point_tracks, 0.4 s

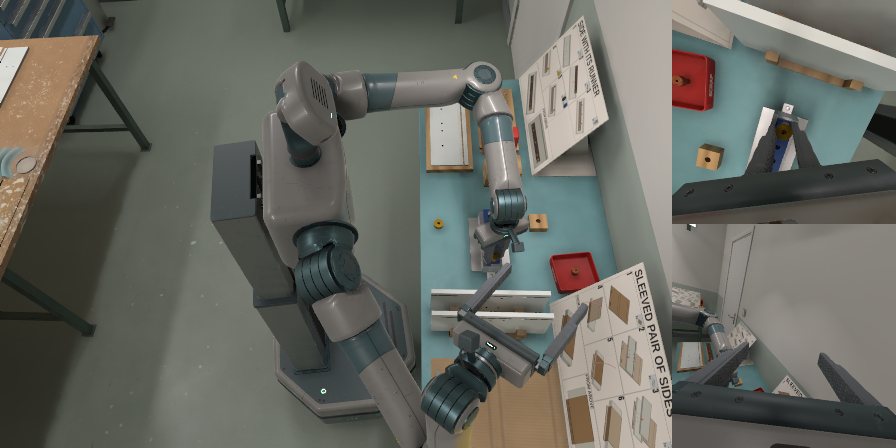R 350 115 918, 69 -60 40, 70 43 -56, 128. L 439 87 1498, 12 51 85, -92 37 -10, 28. Base. Camera 2300, -12 -51 -85
0: (500.7, 338.8, 0.870)
1: (502.4, 269.3, 0.960)
2: (582.4, 313.1, 0.877)
10: (499.0, 232.8, 1.395)
11: (485.1, 257.5, 1.495)
12: (500.7, 250.9, 1.500)
base: (0.000, 0.000, 0.000)

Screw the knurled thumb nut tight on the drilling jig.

0: (500.8, 338.7, 0.870)
1: (502.6, 269.2, 0.960)
2: (582.6, 313.0, 0.876)
10: (499.2, 233.1, 1.396)
11: (489.5, 252.4, 1.502)
12: (496.3, 256.2, 1.494)
